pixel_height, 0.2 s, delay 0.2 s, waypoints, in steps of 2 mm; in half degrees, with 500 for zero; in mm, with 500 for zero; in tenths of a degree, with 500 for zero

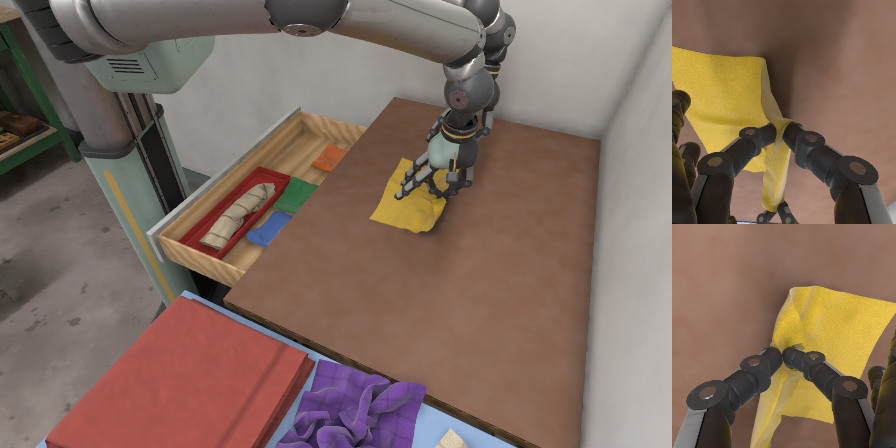R 211 531 634, 1 100 10, -99 -1 15, 0, tips 0 -10 146, 23 89 140, 0 6 148, -23 78 146. L 293 520 803, -11 97 -21, 89 1 -45, 0, tips 0 8 146, 23 -78 145, 0 -8 148, -23 -77 145. Base. Camera 1429, -1 70 71, 100 2 0

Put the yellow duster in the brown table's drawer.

R430188447501497504500t500510496i500500500m500487494r500500500 L448140450500500499500t500482491i500501500m500527485r500499500 B500500500
